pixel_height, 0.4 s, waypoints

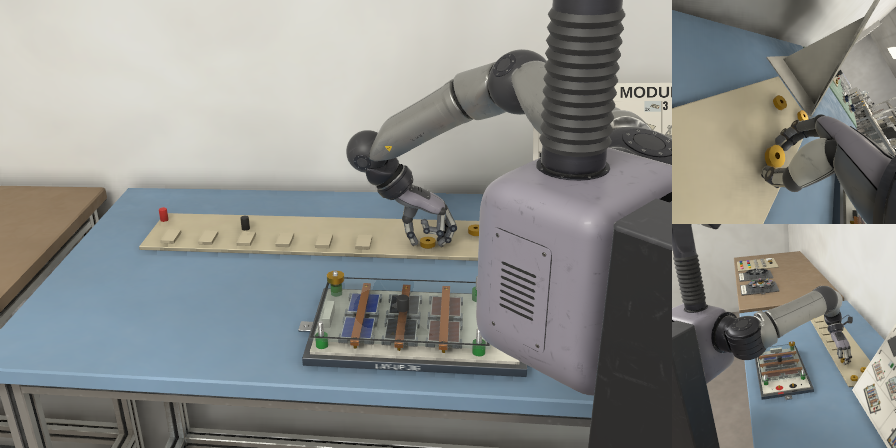R 129 672 1261, 2 100 0, 100 -2 -5, 33, tips 13 17 104, 20 61 105, 6 62 105, -8 34 55. Base. Camera 694, -2 45 89, 100 5 0

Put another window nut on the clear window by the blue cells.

R427238022500500500492t500504500i500496500m500496500r500500500 B500500500
